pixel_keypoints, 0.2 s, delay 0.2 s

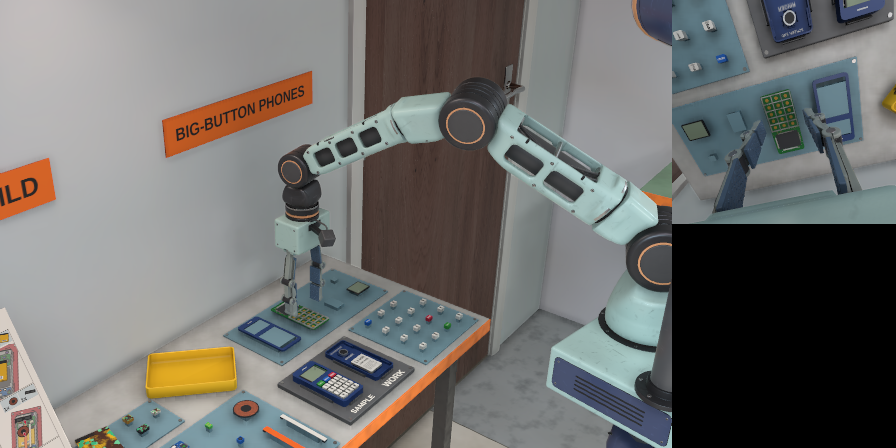R -64 145 1598, 0 90 44, -62 34 -70, 62. Base. Camera 898, 0 -90 -44

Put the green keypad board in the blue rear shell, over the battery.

R463535511476602511449627511 B500500500
